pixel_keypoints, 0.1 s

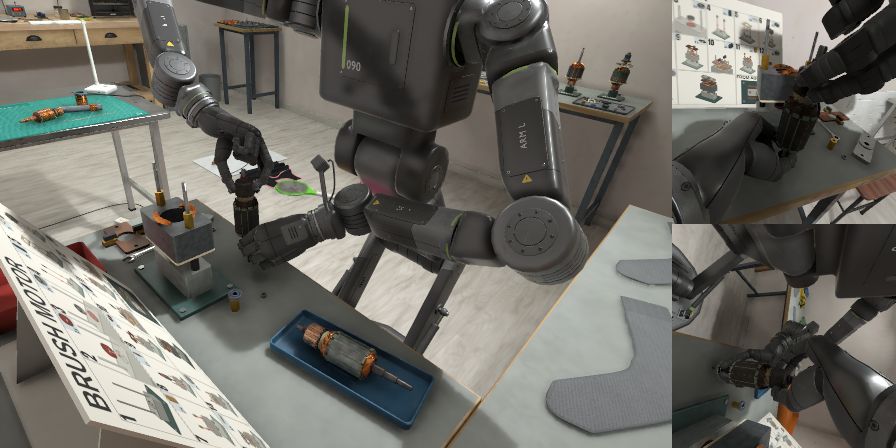R -161 -69 714, 13 97 -19, 97 -9 21, 25, tips 16 26 124, 25 66 125, 7 66 124, -10 43 56, -22 42 51. L -166 41 771, -67 30 68, 65 -21 73, 0, tips 22 -38 123, 17 -57 124, 6 -44 70, -10 -40 62, -22 -40 56. Base. Camera 1303, 6 -85 -52

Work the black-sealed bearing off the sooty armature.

R402346499399441502417439497t503527491i498489497m499486494r500500500l500500500 L449512509419538511408543506t495503501i499498501m500500502r500500501l500500500 B500500500
